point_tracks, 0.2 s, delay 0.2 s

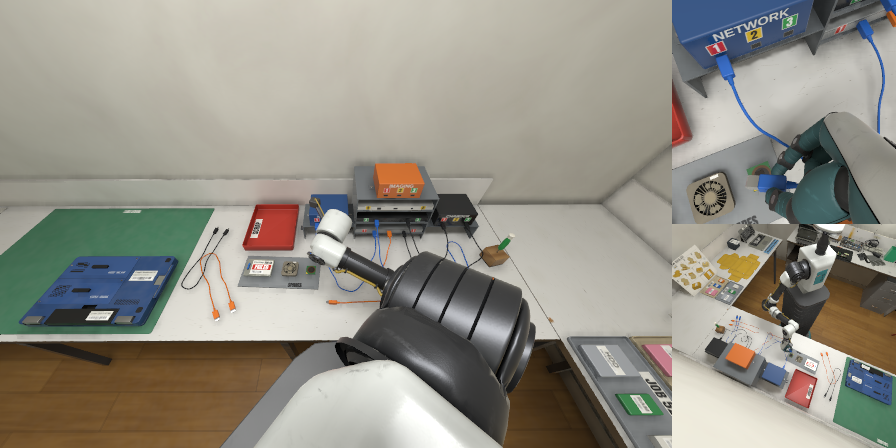R -65 102 750, -60 59 53, 61 -8 79, 2, tips 16 35 124, 20 58 126, 7 45 62, -10 43 56, -22 42 51. Base. Head -50 48. Camera 748, 0 -67 -75
0: (337.6, 233.0, 0.686)
1: (313.4, 254.0, 0.741)
2: (317.9, 252.7, 0.758)
3: (0.016, 0.035, 0.124)
4: (0.020, 0.058, 0.126)
5: (0.007, 0.045, 0.062)
6: (-0.010, 0.043, 0.056)
7: (-0.022, 0.042, 0.051)
base: (0.000, 0.000, 0.000)
head: (-0.871, 0.838)

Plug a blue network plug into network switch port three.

0: (337.6, 233.1, 0.686)
1: (313.7, 254.1, 0.742)
2: (317.7, 252.9, 0.757)
3: (0.019, 0.044, 0.121)
4: (0.018, 0.048, 0.122)
6: (-0.010, 0.044, 0.056)
7: (-0.021, 0.042, 0.051)
head: (-0.868, 0.839)
